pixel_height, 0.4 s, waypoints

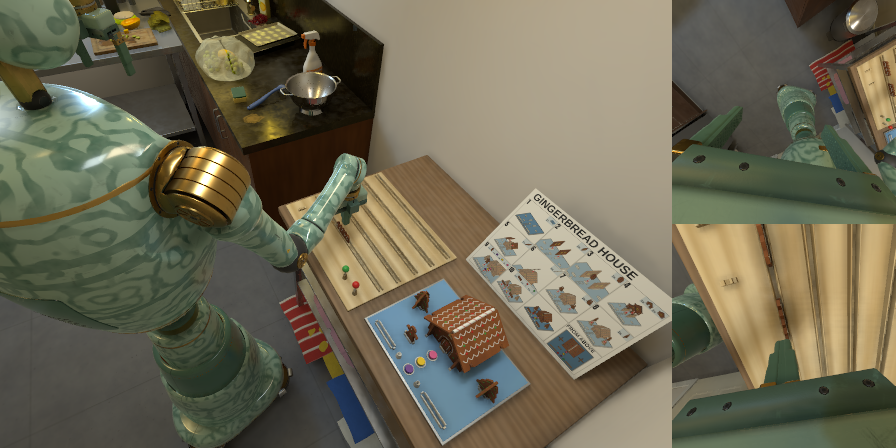R 60 838 707, 0 100 -1, 88 0 47, 0. L -533 422 827, 0 100 0, 96 0 -29, 110. Base. Camera 942, 3 77 64, 100 -3 0

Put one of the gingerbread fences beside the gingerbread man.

R328196095501500500500 L107064520
